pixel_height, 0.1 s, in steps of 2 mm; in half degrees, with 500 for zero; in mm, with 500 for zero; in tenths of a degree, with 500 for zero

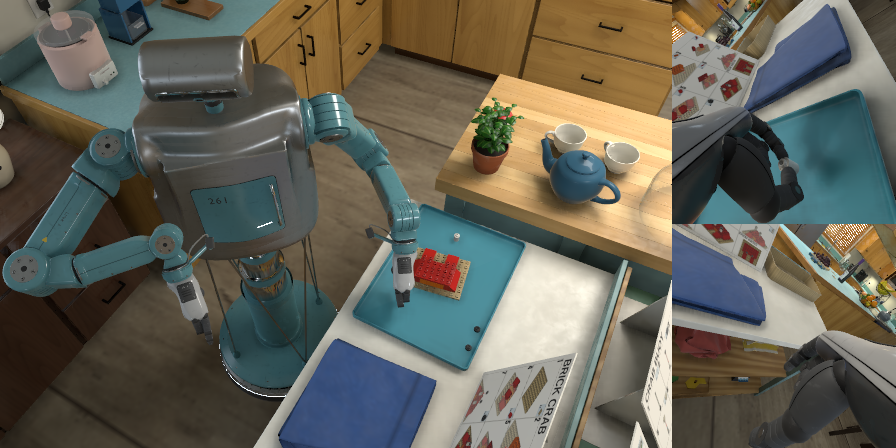R -367 1147 639, 0 100 0, 35 0 -94, 54, tips 15 0 124, 16 95 125, 6 43 74. L 95 1280 773, 0 100 -3, -5 3 100, 3, tips 18 -33 107, 20 -58 108, 6 -44 66. Base. Camera 2130, -4 78 62, 100 6 0

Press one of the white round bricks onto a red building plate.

R204322491500500500501t500500500i500500500m500500500 L401291432500500500497t501492496i501509495m500499498 B500500500
